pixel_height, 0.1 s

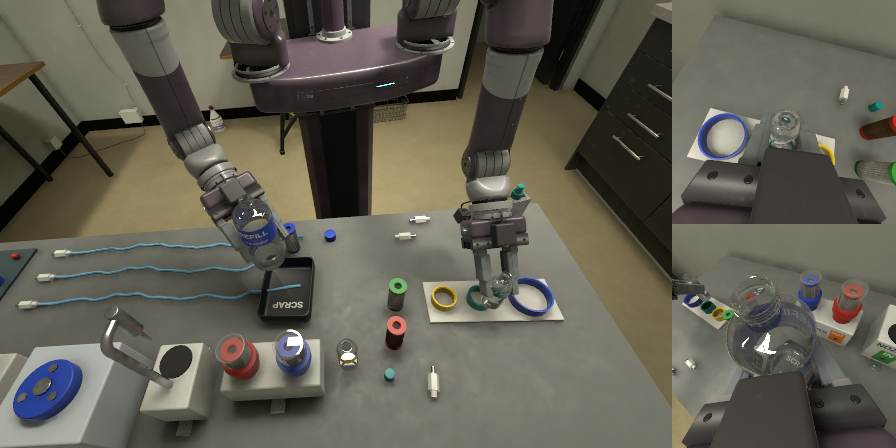R -155 421 329, 54 56 -63, -76 1 -65, 62. L 251 506 275, 6 66 -74, -100 1 -8, 33. Base. Camera 596, -5 75 66, 100 7 0

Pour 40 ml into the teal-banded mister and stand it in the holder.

R264243176500500500491 L492282085500500500467 B500500500
